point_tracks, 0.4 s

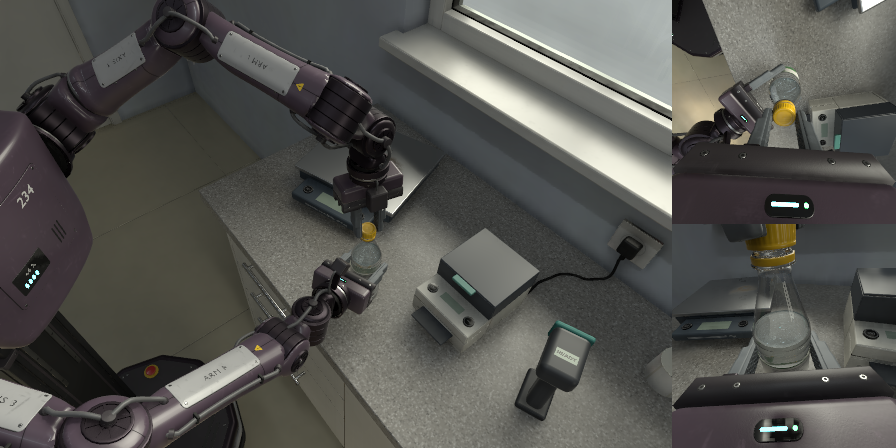R 64 77 962, 53 -43 74, 84 41 -36, 60. L 59 5 868, 5 71 70, 93 -29 23, 31. Camera 892, -1 -64 -77
0: (335.4, 292.4, 0.874)
1: (349.6, 252.2, 0.977)
2: (383.6, 269.5, 0.948)
10: (367.0, 174.5, 0.784)
11: (379.6, 221.7, 0.874)
12: (354.4, 229.8, 0.862)

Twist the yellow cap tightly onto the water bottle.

0: (335.3, 292.6, 0.874)
1: (351.5, 253.4, 0.975)
2: (381.3, 268.4, 0.950)
10: (372.7, 176.0, 0.784)
11: (371.9, 228.7, 0.865)
12: (362.1, 224.8, 0.872)
